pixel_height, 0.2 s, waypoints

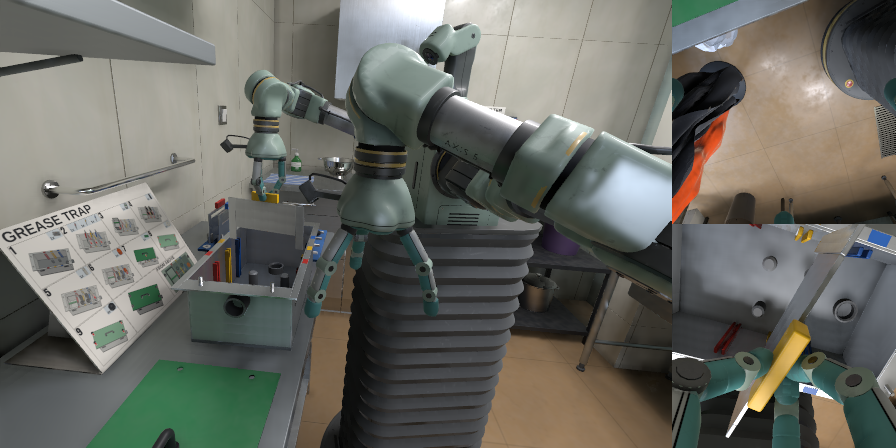R -159 210 816, 0 100 -2, 29 2 96, 4, tips 0 -16 145, 5 5 146, -4 5 146. L 54 216 388, 0 100 0, -12 0 99, 142, tips 0 82 147, 71 -41 147, -71 -41 147. Base. Camera 492, 2 32 95, 100 -7 0

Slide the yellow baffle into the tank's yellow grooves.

R265199268501482500535t500530480i466479463m534478463 L365287276 B500500500
